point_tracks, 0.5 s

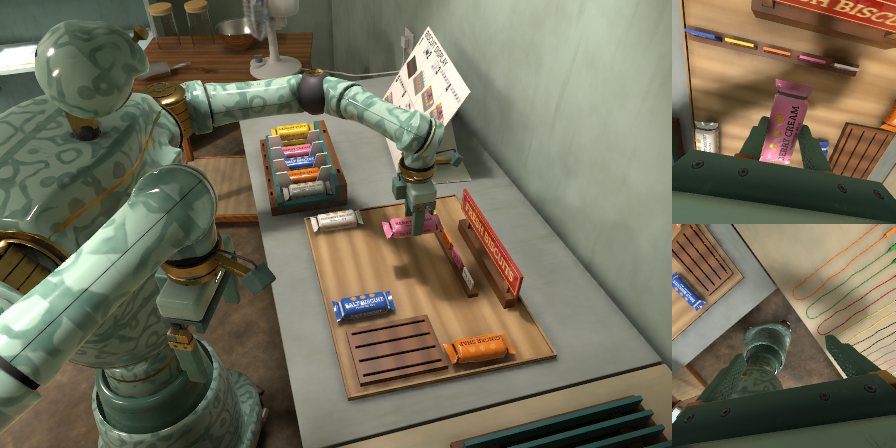R -152 136 647, 3 75 66, -18 66 -73, 110. L 162 -4 1068, 4 75 66, 17 64 -74, 41. Base. Camera 838, -3 -75 -66
0: (194.3, 264.5, 0.568)
1: (231.6, 291.7, 0.695)
2: (194.8, 375.3, 0.600)
10: (415.9, 174.2, 0.989)
11: (416.8, 230.6, 1.045)
12: (408.3, 211.7, 1.091)
base: (0.000, 0.000, 0.000)

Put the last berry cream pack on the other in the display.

0: (194.2, 263.8, 0.568)
1: (231.6, 291.2, 0.695)
2: (194.8, 374.7, 0.600)
10: (384.9, 139.6, 1.074)
11: (386.9, 193.3, 1.131)
12: (380.3, 177.9, 1.175)
